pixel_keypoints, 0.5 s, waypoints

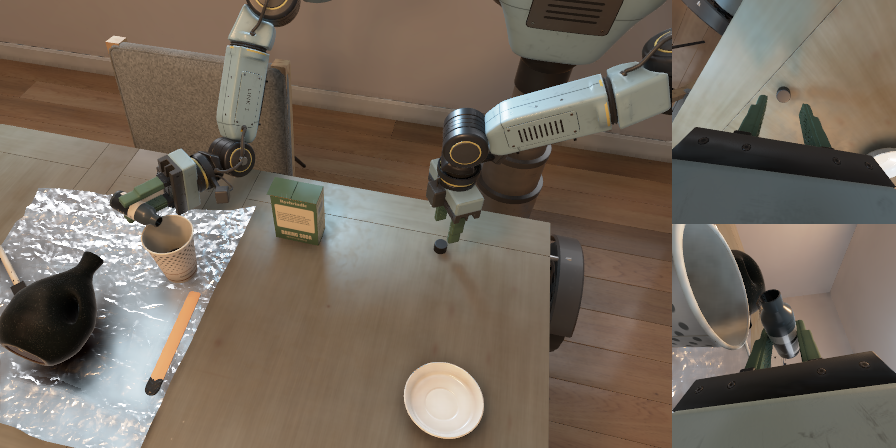R -350 -27 922, -73 48 -48, 12 -61 -78, 32. L 203 2 989, 2 65 76, 29 73 -62, 46. Camera 824, -1 -65 -76

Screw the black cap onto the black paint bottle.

R355428499297485495293460500 L619431500
